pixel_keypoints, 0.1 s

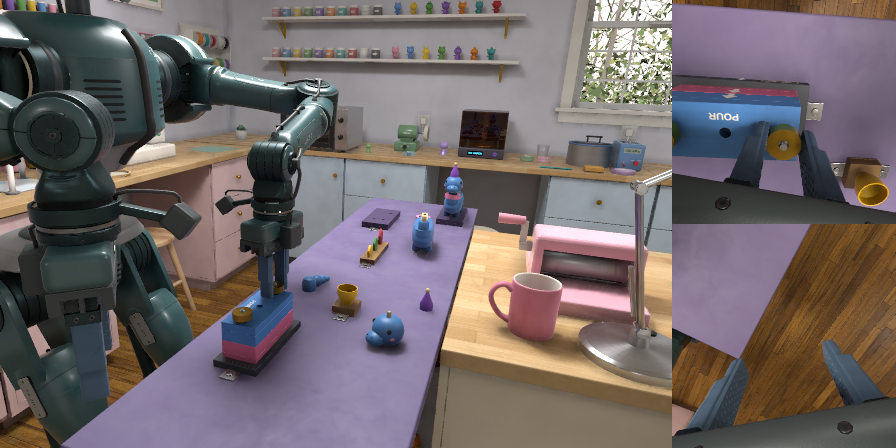R -220 125 437, -2 96 28, 39 27 -88, 70. L -103 104 790, -2 96 29, 49 -24 84, 29. Base. Camera 1212, 3 -96 -29

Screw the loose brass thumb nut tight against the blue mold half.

R246516500 L438488499444585496434598502 B500500500
